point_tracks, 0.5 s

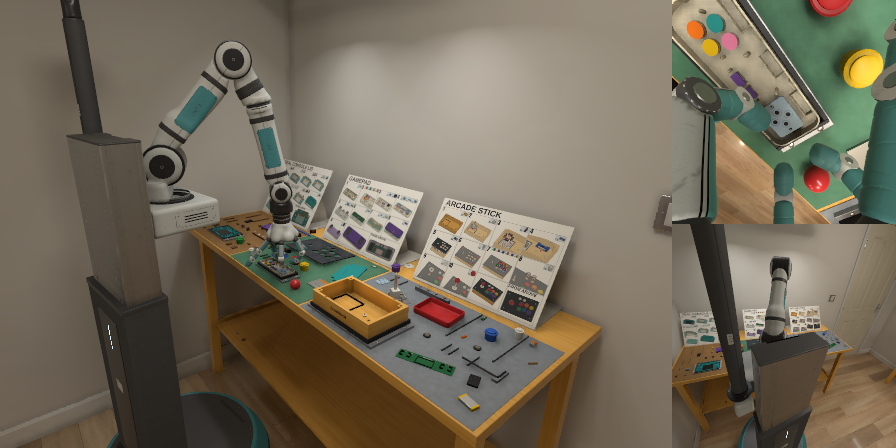R -179 132 1379, 0 94 33, 62 26 -74, 45, tips 0 -30 133, 110 -36 131, 18 24 133, -18 25 133, -113 -37 129. Base. Camera 1465, 1 -95 -31
0: (281.2, 228.6, 1.339)
1: (277.7, 258.4, 1.403)
2: (287.7, 264.7, 1.355)
3: (0.000, -0.030, 0.133)
4: (0.110, -0.036, 0.131)
5: (0.018, 0.024, 0.133)
6: (-0.018, 0.025, 0.133)
7: (-0.113, -0.037, 0.129)
base: (0.000, 0.000, 0.000)

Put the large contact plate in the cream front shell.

0: (298.2, 224.7, 1.334)
1: (293.9, 254.3, 1.399)
2: (301.0, 261.4, 1.348)
3: (0.000, -0.032, 0.133)
4: (0.112, -0.037, 0.129)
5: (0.016, 0.022, 0.131)
6: (-0.016, 0.023, 0.132)
7: (-0.113, -0.037, 0.128)
